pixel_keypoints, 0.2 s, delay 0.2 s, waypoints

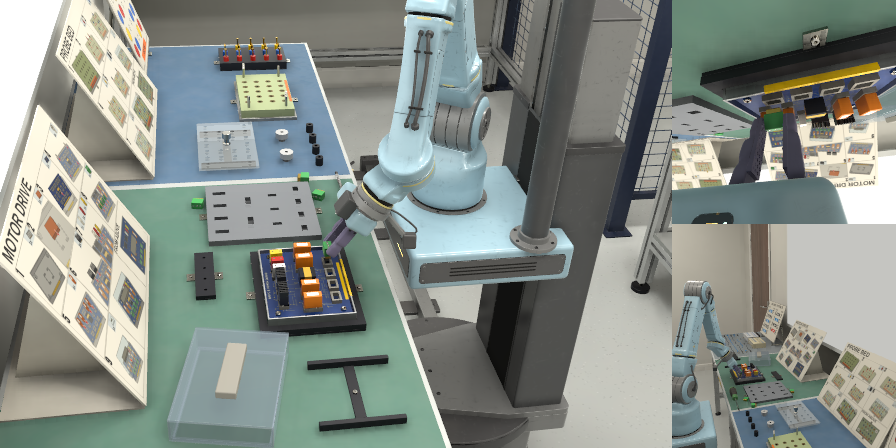R -4 39 1399, -60 72 35, 16 54 -82, 20. Base. Camera 852, 4 -84 -54

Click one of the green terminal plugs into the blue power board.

R540457501495532495497542507 B500500500
